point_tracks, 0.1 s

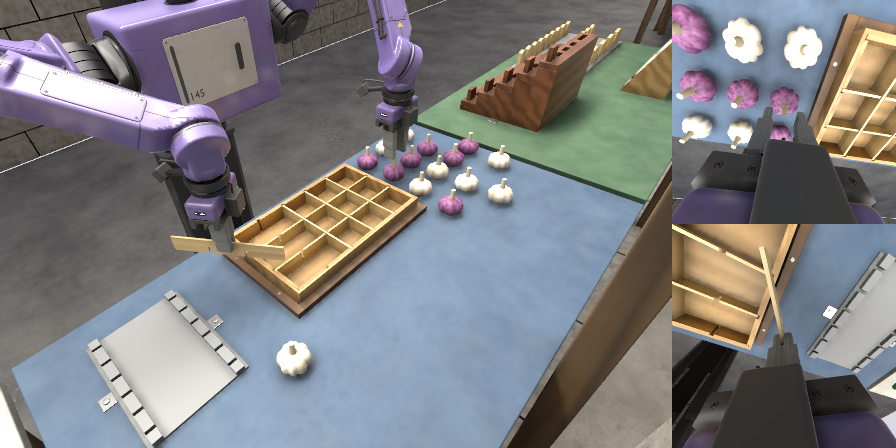R -195 33 702, 1 75 66, -15 66 -74, 3. L 142 -179 950, 5 75 66, -69 51 -52, 32. Base. Camera 582, -5 -75 -66
0: (209.7, 187.2, 0.622)
1: (227.1, 237.5, 0.710)
2: (222.5, 246.4, 0.693)
10: (396.7, 100.7, 0.871)
11: (387.6, 152.9, 0.937)
12: (400.8, 144.0, 0.964)
base: (0.000, 0.000, 0.000)

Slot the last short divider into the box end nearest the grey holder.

0: (233.3, 179.0, 0.634)
1: (248.2, 229.4, 0.722)
2: (242.6, 236.7, 0.708)
10: (396.7, 100.6, 0.871)
11: (387.6, 152.8, 0.937)
12: (400.8, 144.0, 0.964)
